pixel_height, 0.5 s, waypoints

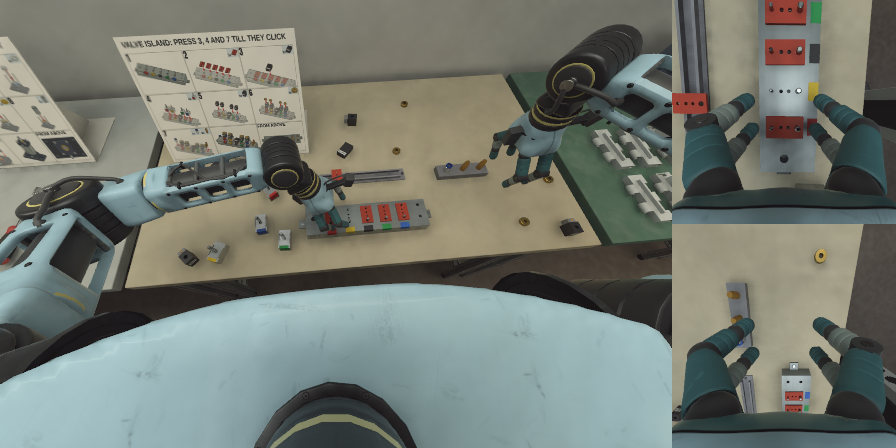R 385 406 314, 22 98 2, 10 0 -100, 60, tips 19 -38 131, 19 38 131, -19 38 131, -19 -38 131. L 1 508 253, 42 91 4, 9 0 -100, 60, tips 19 38 131, 19 -38 131, -19 -38 131, -19 38 131. Base. Camera 571, 0 92 40, 100 0 0

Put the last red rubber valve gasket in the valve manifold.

R509165165500500500501t500500500i500500500m500500500r500500500 L341166084500500499501t500500500i500500500m500500500r500500500 B500500500
